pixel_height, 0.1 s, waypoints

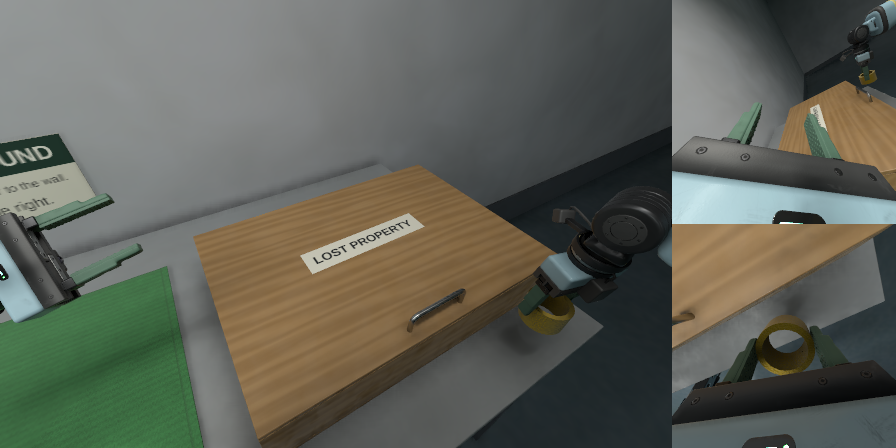R 369 458 328, -6 99 10, 96 3 27, 70. L -276 253 294, 80 -12 59, 49 70 -52, 61. Base. Head 0 40. Camera 615, 0 65 76, 100 0 0

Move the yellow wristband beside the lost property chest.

R527322089501501500498 L115226362 B500500500 E499500
